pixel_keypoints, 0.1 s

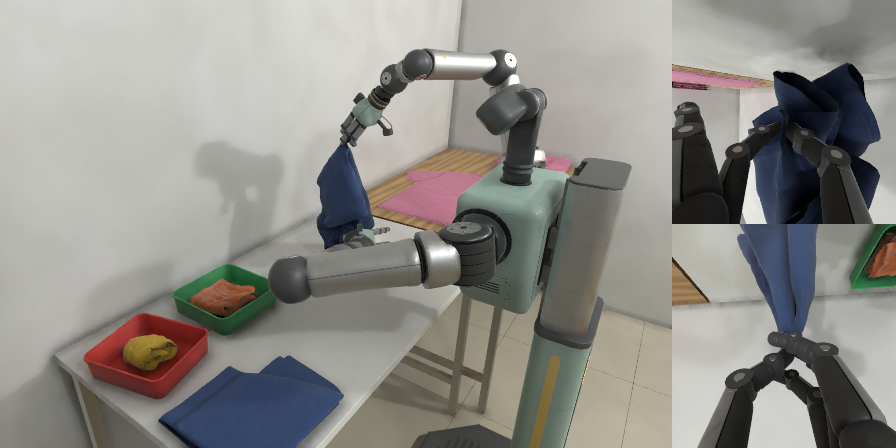R 37 -257 1392, -51 57 65, -57 34 -75, 0, tips 0 2 142, 23 -8 141, 0 17 150, -23 -12 140. L 72 39 1490, 1 -13 99, -100 -1 1, 0, tips 0 10 146, 23 -95 136, 0 -8 148, -23 -93 137. Base. Camera 764, 0 -91 -41

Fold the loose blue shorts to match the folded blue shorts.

R533328500t500517488i500499499m500474490r500500500 L523526500519516500522517500t500471483i500505503m500541471r500504503 B500500500
